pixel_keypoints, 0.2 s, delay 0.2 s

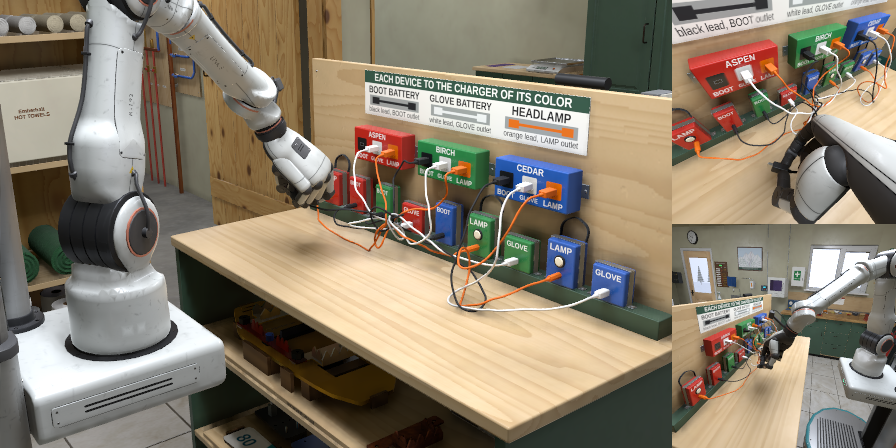R -78 -53 1705, -17 64 75, 92 37 -12, 0, tips 24 53 154, 26 80 157, 9 64 90, -14 61 79, -31 59 72. Base. Camera 570, -2 -95 -30

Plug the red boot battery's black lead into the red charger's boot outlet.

R472400498456445503464453503t504526485i505473482m500500500r500500500l501500500 B500500500
